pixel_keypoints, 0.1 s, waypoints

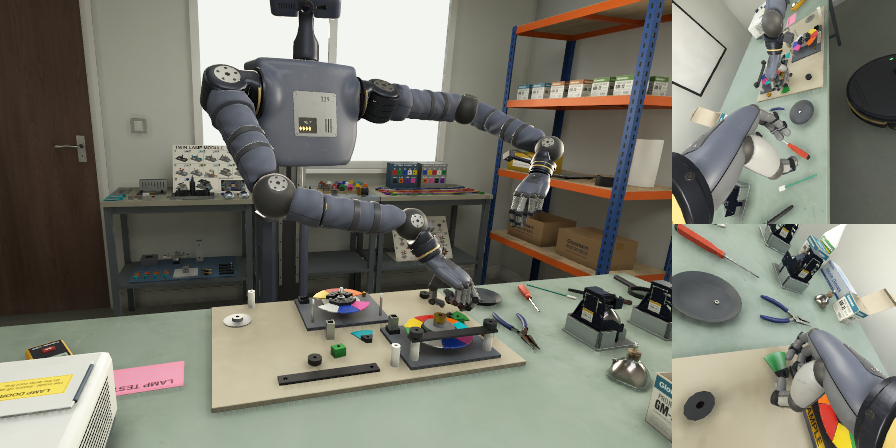R 265 199 964, -3 97 24, 90 13 -41, 18, tips 17 24 107, 17 69 107, 6 44 74, -10 40 66, -22 39 59. L 510 -7 1157, -4 97 24, 67 -16 73, 34, tips 15 -22 125, 23 -71 125, 7 -72 125, -9 -40 66, -21 -39 59. Base. Camera 444, 3 -97 -24

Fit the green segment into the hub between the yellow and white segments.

R618554501606626498620630502t500500500i500499500m500500500r500500501l500500500 L689430500687492502678497497t500500500i500500500m499500500r500500499l499500500 B500500500
